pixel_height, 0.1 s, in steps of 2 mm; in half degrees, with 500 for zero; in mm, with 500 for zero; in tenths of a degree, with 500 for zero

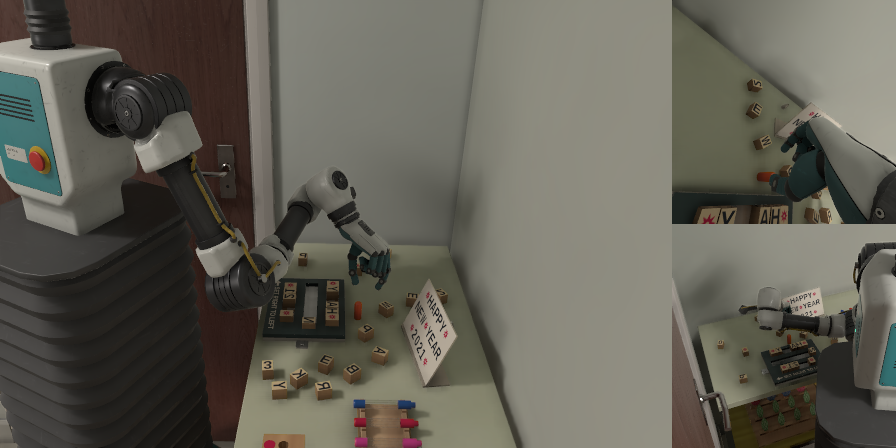R 84 682 1044, -8 97 -23, 94 0 -34, 22, tips 15 21 124, 15 72 125, 7 43 74, -10 41 66, -21 39 60. Base. Camera 1583, 1 46 89, 100 -2 0

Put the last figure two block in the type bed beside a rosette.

R393277450515531492500t500499500i500500500m500500500r500499501l500499500 B500500500
